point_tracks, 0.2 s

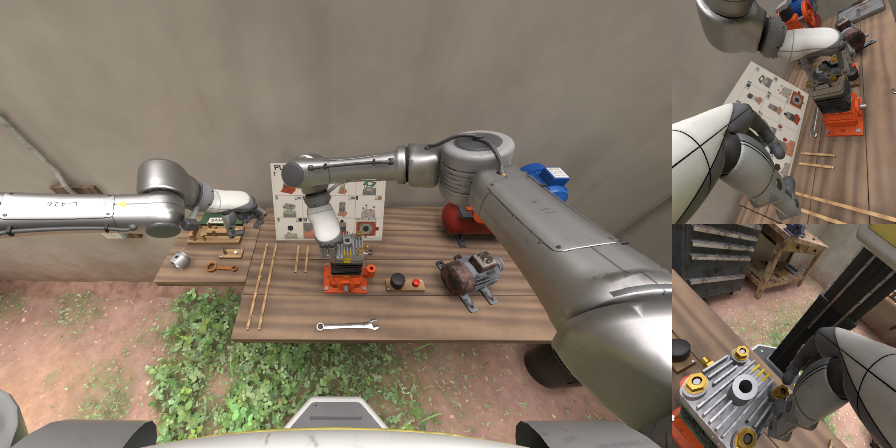R -6 74 684, 5 63 78, 28 74 -61, 10, tips 17 32 122, 18 70 124, 7 47 80, -11 43 71. L -233 18 652, 0 65 76, -79 46 -40, 13, tips 16 -30 122, 18 -72 123, 7 -47 80, -11 -43 71. Base. Head 0 49. Camera 782, 0 -66 -75
0: (330.2, 222.3, 0.590)
1: (331.6, 244.9, 0.693)
2: (334.5, 253.6, 0.674)
3: (0.017, 0.032, 0.122)
4: (0.018, 0.070, 0.124)
5: (0.007, 0.047, 0.080)
6: (-0.011, 0.043, 0.071)
10: (234.1, 196.5, 0.561)
11: (242.2, 232.6, 0.645)
12: (253.8, 226.7, 0.658)
13: (0.016, -0.030, 0.122)
14: (0.018, -0.072, 0.123)
15: (0.007, -0.047, 0.080)
16: (-0.011, -0.043, 0.071)
base: (0.000, 0.000, 0.000)
head: (0.001, 0.850)

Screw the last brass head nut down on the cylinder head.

0: (330.1, 222.7, 0.589)
1: (331.8, 246.1, 0.690)
2: (334.1, 252.7, 0.676)
3: (0.018, 0.037, 0.122)
4: (0.019, 0.064, 0.124)
6: (-0.011, 0.044, 0.070)
10: (233.8, 196.6, 0.561)
11: (241.8, 232.7, 0.645)
12: (253.6, 226.7, 0.658)
13: (0.016, -0.029, 0.122)
14: (0.017, -0.072, 0.123)
15: (0.006, -0.048, 0.080)
16: (-0.011, -0.043, 0.072)
